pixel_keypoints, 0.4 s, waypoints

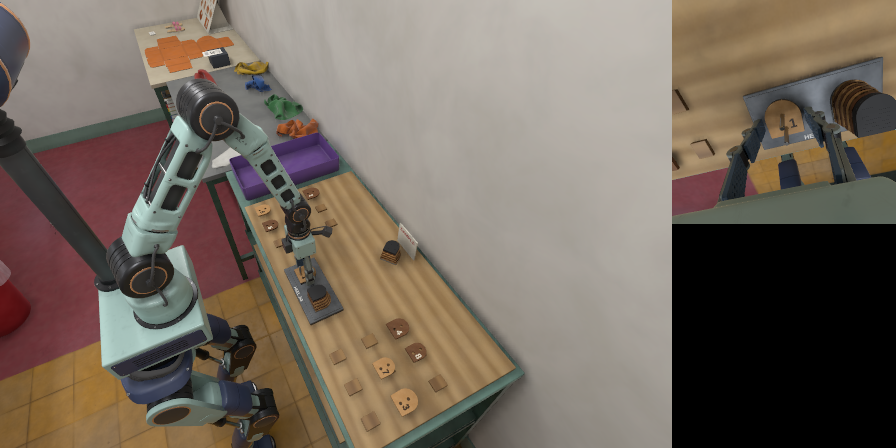R -99 148 1160, 3 68 73, 44 65 -62, 70. Base. Camera 995, -3 -68 -73

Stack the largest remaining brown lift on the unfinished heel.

R464529495462549498474582492
